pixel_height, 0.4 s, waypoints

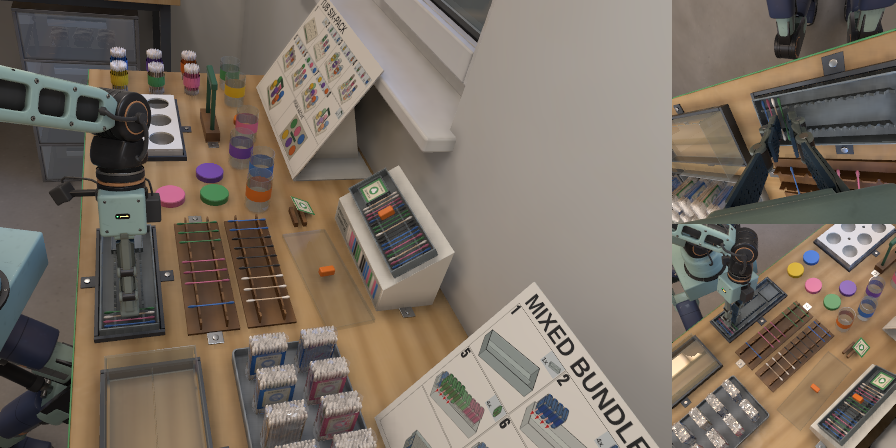R -196 670 577, 10 94 -32, -28 34 90, 14. Camera 701, 11 63 77, 98 -18 0

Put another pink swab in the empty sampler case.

R136282061500500500498
